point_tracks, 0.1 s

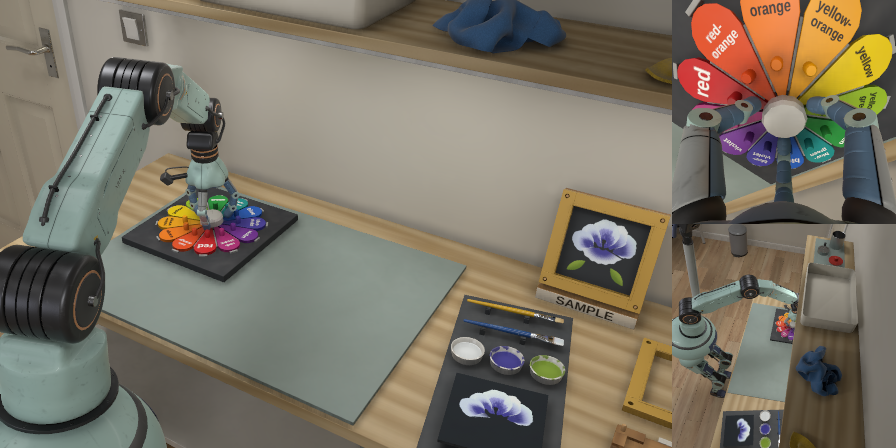R -289 -20 1620, -1 84 53, 11 -53 84, 59, tips 0 -38 147, 33 19 147, -32 19 147. Base. Camera 912, 1 -84 -54
0: (205.4, 168.3, 1.556)
1: (205.4, 223.5, 1.587)
2: (214.3, 205.6, 1.654)
3: (0.000, -0.038, 0.147)
4: (0.033, 0.019, 0.147)
5: (-0.032, 0.019, 0.147)
base: (0.000, 0.000, 0.000)

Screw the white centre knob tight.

0: (205.5, 168.3, 1.556)
1: (213.4, 223.1, 1.589)
2: (206.9, 206.0, 1.652)
3: (0.000, -0.038, 0.146)
4: (0.033, 0.018, 0.146)
5: (-0.033, 0.019, 0.146)
